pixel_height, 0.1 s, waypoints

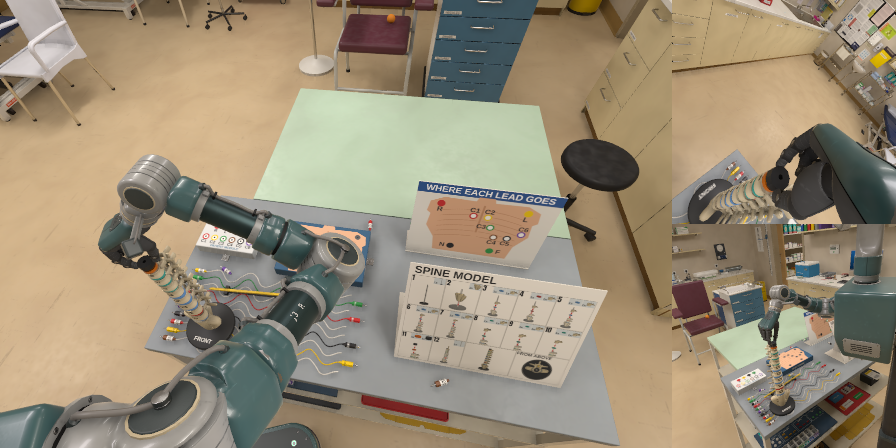R -411 575 329, -1 100 0, -99 -1 -11, 12, tips 9 27 125, 20 64 126, 7 44 70, -10 41 62, -21 40 56. Base. Camera 969, -4 82 58, 100 5 0

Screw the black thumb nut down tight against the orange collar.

R143260395500500501488t512519494i498483494m500500499r500500498l500500499 B500500500
